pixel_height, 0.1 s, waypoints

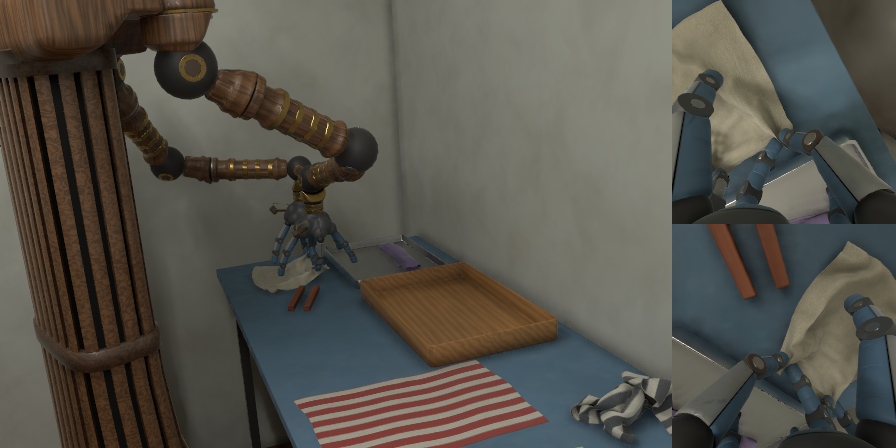R -114 677 2029, -3 99 10, -30 -10 95, 0, tips 0 -4 179, 115 0 177, 0 14 177, -121 0 176. L -149 678 2174, 0 100 0, -42 0 91, 0, tips 0 3 178, 116 0 177, 0 -15 178, -116 0 177. Base. Camera 725, -2 26 97, 100 8 0

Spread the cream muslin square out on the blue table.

R317265047500500500500t500514492i500500500m500485492r500500500 L308251047500500500500t500488493i500500500m500516491r500500500 B500500500
